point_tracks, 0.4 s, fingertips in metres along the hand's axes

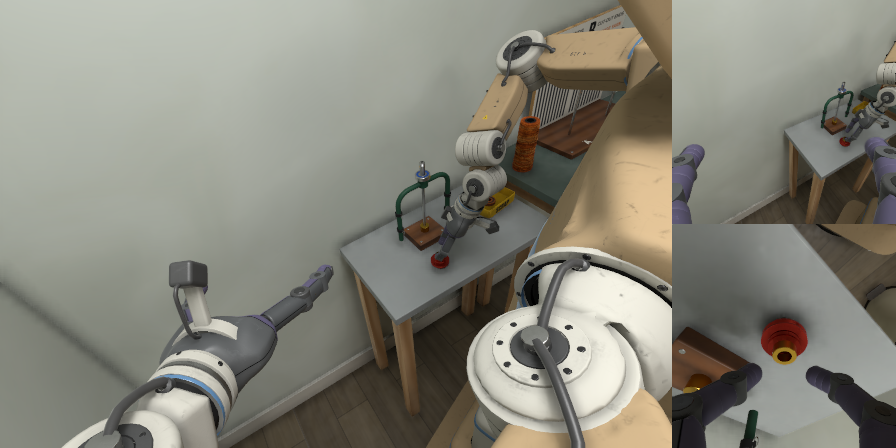R 270 61 933, -17 63 76, -36 68 -64, 35, tips 0 -26 146, 0 26 146. L -86 66 406, 10 -33 94, 98 -14 -15, 126, tips 0 75 146, 0 -74 147. Base. Camera 779, -19 -73 -66
0: (459.8, 216.7, 0.842)
1: (441.7, 239.1, 0.950)
2: (437.9, 254.5, 0.915)
3 thumb: (0.000, -0.026, 0.146)
4 index: (0.000, 0.026, 0.146)
10: (214.7, 354.3, 0.293)
11: (321.9, 274.2, 0.395)
12: (198.1, 289.3, 0.417)
13 thumb: (0.000, 0.075, 0.146)
14 index: (0.000, -0.074, 0.147)
base: (0.000, 0.000, 0.000)

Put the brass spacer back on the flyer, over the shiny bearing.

0: (459.2, 223.4, 0.857)
1: (440.9, 246.5, 0.961)
2: (438.1, 258.2, 0.934)
3 thumb: (0.000, -0.017, 0.146)
4 index: (0.000, 0.019, 0.146)
10: (214.6, 354.4, 0.293)
11: (321.8, 274.4, 0.395)
12: (197.9, 289.4, 0.417)
